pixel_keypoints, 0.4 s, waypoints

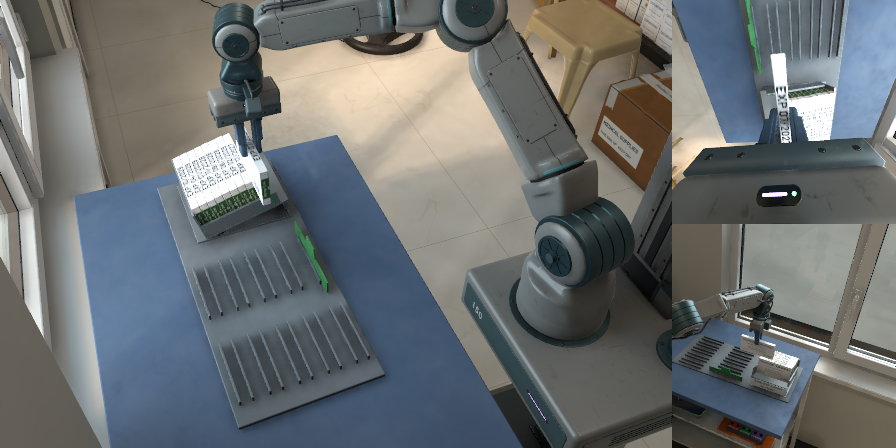R -151 -135 1198, 0 70 72, -92 28 -27, 15. Base. Camera 976, 0 -70 -71

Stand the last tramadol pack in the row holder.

R406263558420344553405349555 B500500500
